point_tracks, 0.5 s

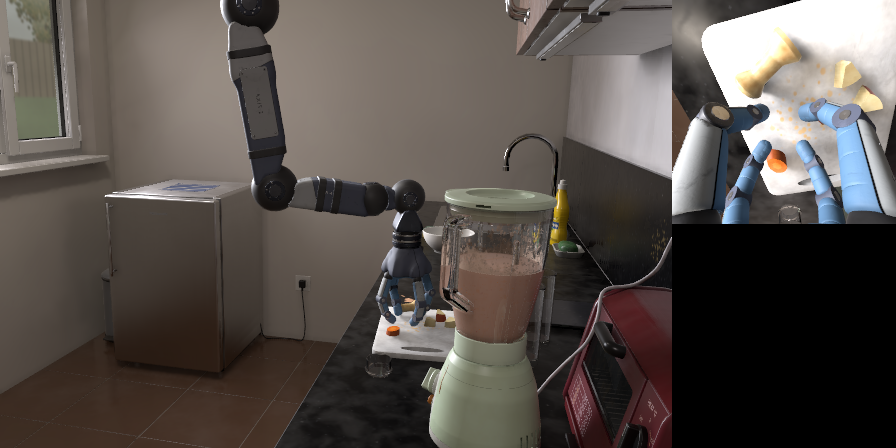R 148 191 1260, 1 98 20, 39 18 -90, 48, tips 0 -32 147, 32 0 147, 0 32 147, -32 0 147. Base. Camera 1271, 1 -98 -20
0: (405.7, 258.4, 1.236)
1: (397.1, 308.3, 1.291)
2: (413.1, 318.6, 1.230)
3: (0.000, -0.032, 0.147)
4: (0.032, 0.000, 0.147)
5: (0.000, 0.032, 0.147)
6: (-0.032, 0.000, 0.147)
base: (0.000, 0.000, 0.000)

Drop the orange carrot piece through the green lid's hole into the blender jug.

0: (391.5, 249.2, 1.197)
1: (392.1, 300.8, 1.254)
2: (400.4, 311.3, 1.188)
